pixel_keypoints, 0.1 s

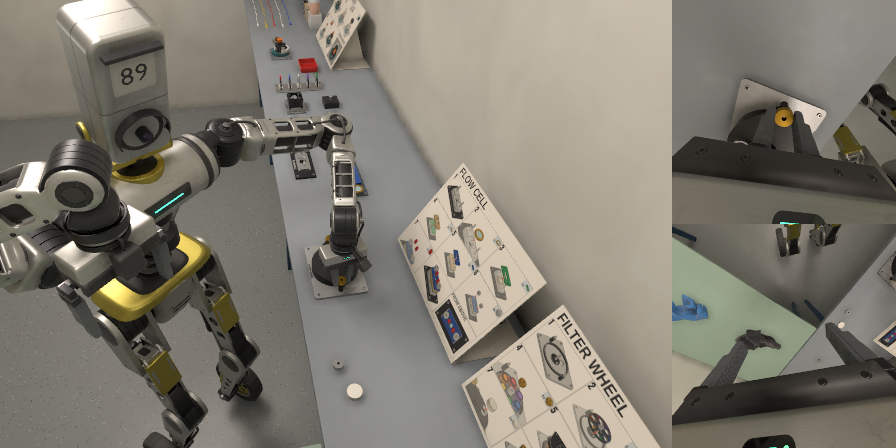R -281 101 643, -3 73 68, 55 -56 62, 110. L 14 144 1216, -3 73 68, -93 23 -28, 24. Base. Camera 1833, 3 -73 -68

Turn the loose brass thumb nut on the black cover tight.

R269515500 L506533500501582503508580497 B500500500
